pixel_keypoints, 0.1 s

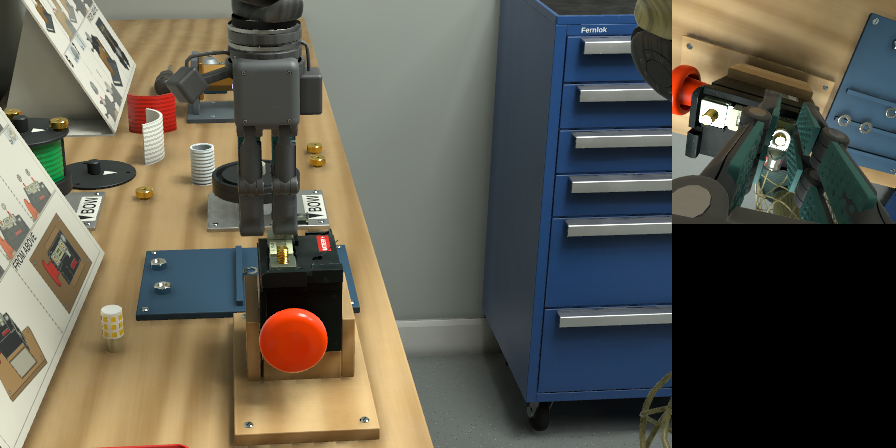R -62 -12 1023, -1 93 37, -9 -37 92, 18. Camera 525, 0 -93 -38

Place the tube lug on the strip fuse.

R429295502432490510431478494
